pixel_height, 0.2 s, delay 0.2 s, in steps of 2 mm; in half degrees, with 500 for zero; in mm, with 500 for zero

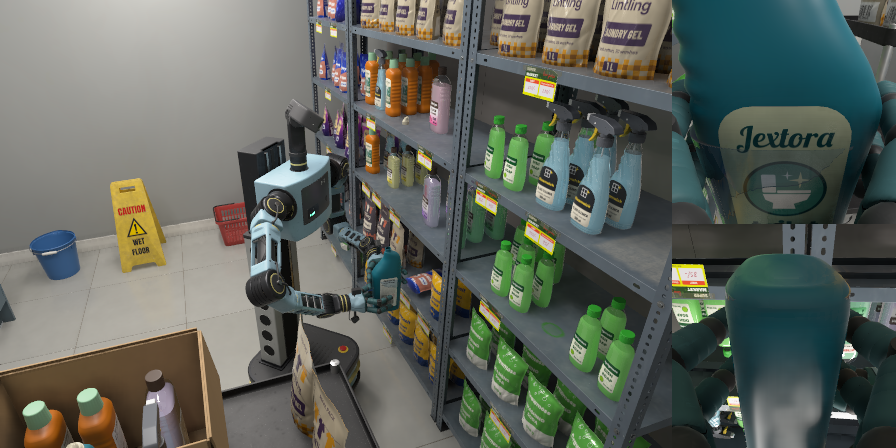R 137 993 1343, 97 0 23, -23 -1 97, 50, tips 19 -32 131, 19 34 131, -19 33 131, -19 -33 131. L 140 916 1337, 20 0 -98, -98 0 -20, 110, tips 19 64 132, 19 -62 133, -19 -62 133, -19 62 133. Camera 1772, -2 46 89, 100 4 0

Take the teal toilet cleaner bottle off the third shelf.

R385295391500500499485t500526492i500460484m500460484r500538485 L383273428500500500497t500499500i500502500m500501500r500497500
